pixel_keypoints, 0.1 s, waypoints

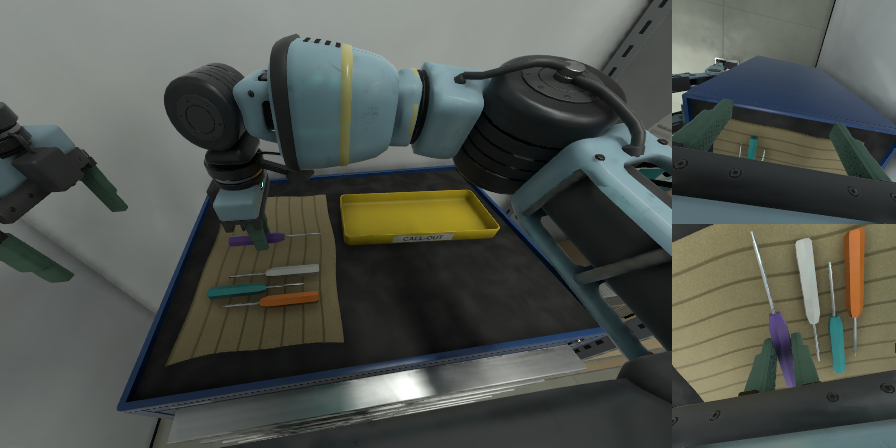R -127 23 385, 0 71 70, 11 70 -71, 18. L -327 13 297, 0 69 72, -11 -72 69, 110. Base. Camera 351, 0 -70 -72

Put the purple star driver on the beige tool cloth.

R389465521414537503412551537 L152385494281464497217575499 B500500500
